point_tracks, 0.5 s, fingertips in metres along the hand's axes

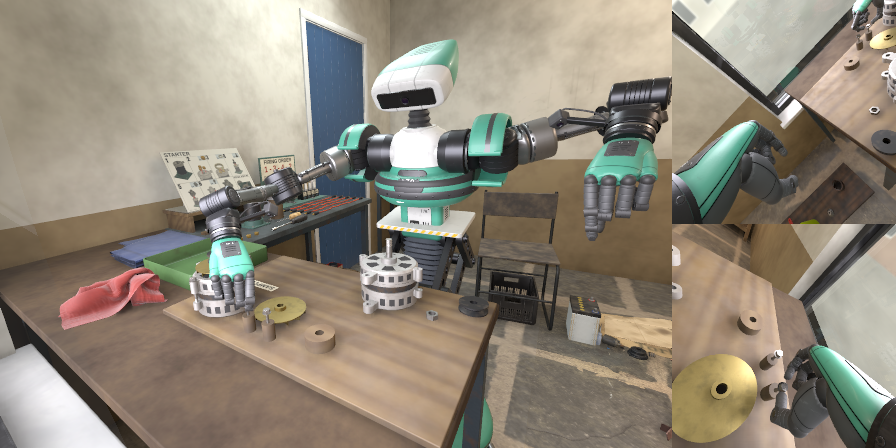R -176 163 625, 4 97 25, 41 21 -89, 10, tips 18 29 106, 18 65 107, 6 43 75, -10 40 66, -22 39 60. L 404 6 495, 5 97 25, 72 -21 66, 19, tips 15 -23 124, 15 -71 125, 6 -44 74, -10 -40 66, -21 -39 60. Base. Camera 371, -5 -97 -25
0: (237.9, 248.1, 0.595)
1: (244.1, 302.8, 0.638)
2: (246.6, 309.6, 0.611)
3 thumb: (0.018, 0.029, 0.106)
4 index: (0.018, 0.065, 0.107)
5 middle: (0.006, 0.043, 0.075)
6 ring: (-0.010, 0.040, 0.066)
7 little: (-0.022, 0.039, 0.060)
10: (607.4, 147.6, 0.465)
11: (597.2, 224.2, 0.508)
12: (592.5, 229.6, 0.482)
13 thumb: (0.015, -0.023, 0.124)
14 index: (0.015, -0.071, 0.125)
15 middle: (0.006, -0.044, 0.074)
16 ring: (-0.010, -0.040, 0.066)
17 little: (-0.021, -0.039, 0.060)
base: (0.000, 0.000, 0.000)

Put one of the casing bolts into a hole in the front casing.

0: (237.8, 248.3, 0.595)
1: (244.3, 303.8, 0.635)
2: (246.2, 308.8, 0.615)
3 thumb: (0.017, 0.034, 0.106)
4 index: (0.018, 0.059, 0.107)
6 ring: (-0.010, 0.040, 0.067)
7 little: (-0.021, 0.039, 0.059)
10: (607.3, 147.6, 0.465)
11: (597.2, 224.2, 0.508)
12: (592.4, 229.7, 0.482)
16 ring: (-0.010, -0.040, 0.065)
